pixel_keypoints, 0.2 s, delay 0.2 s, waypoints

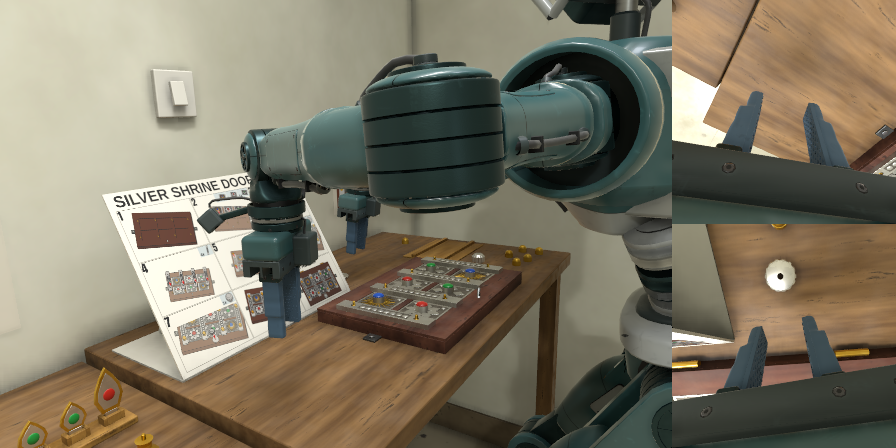R 45 48 1100, -6 96 27, 49 -20 85, 35. L -65 122 629, 5 98 21, 29 -21 93, 40. Base. Camera 359, -5 -98 -21

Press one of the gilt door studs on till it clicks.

R500449554489528555500520553 L442504502458627501439655501 B500500500
